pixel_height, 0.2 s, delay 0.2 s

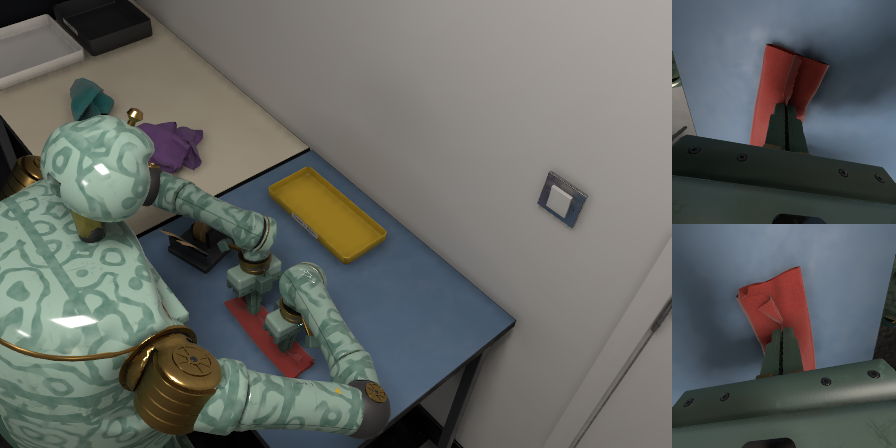R -41 1250 810, -16 99 -2, -77 -14 -63, 2. L -114 1249 905, -3 98 -18, 76 14 63, 2. Base. Camera 1282, 4 73 68, 100 -5 0

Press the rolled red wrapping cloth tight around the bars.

R284345029500500500498 L253307030500500500498 B500500500
